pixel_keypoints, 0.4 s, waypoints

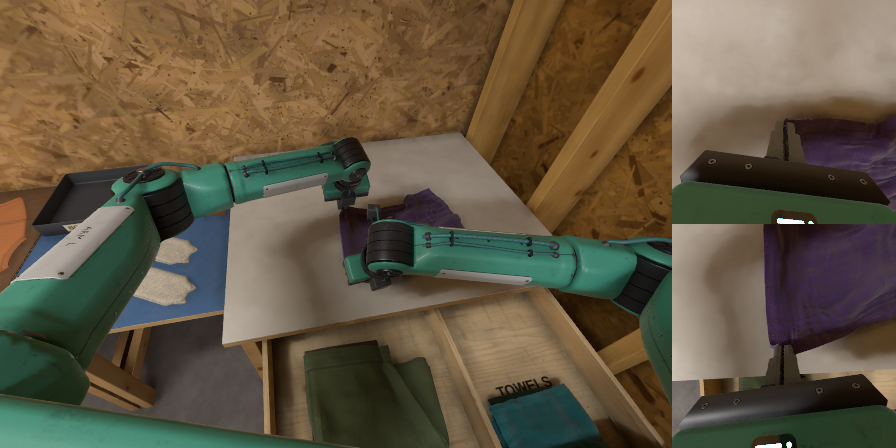R 64 113 658, -10 36 93, 96 -21 18, 3. L 18 -54 828, -6 40 92, 98 -15 13, 4. Base. Head 7 47. Camera 779, 0 -68 -74

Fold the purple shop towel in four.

R541537453521563460535558462 L509411450508448456502450458 B500500500
